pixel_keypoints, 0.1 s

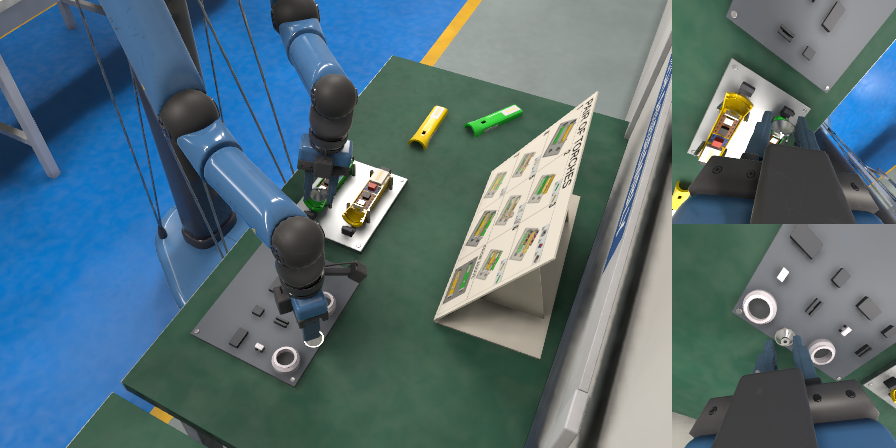R -48 173 1027, 3 66 75, -35 -70 62, 26. L -33 -60 1170, -13 69 71, -99 -15 -4, 34. Base. Camera 940, -2 -66 -75

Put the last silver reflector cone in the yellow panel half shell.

R466588500475665500467633500 L478377506466442514488451505 B500500500
